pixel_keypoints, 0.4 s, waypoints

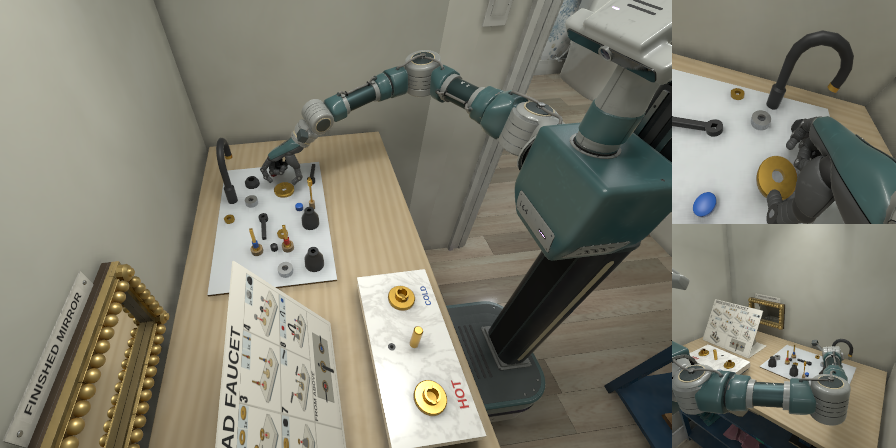R -161 -124 1031, -3 87 50, -99 -10 11, 38, tips 15 11 114, 15 83 115, 6 44 74, -10 40 66, -22 39 59. Base. Camera 717, -2 -67 -74

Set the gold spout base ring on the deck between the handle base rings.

R445392523455450523439448522t500500500i500500500m500500500l501500500 B500500500
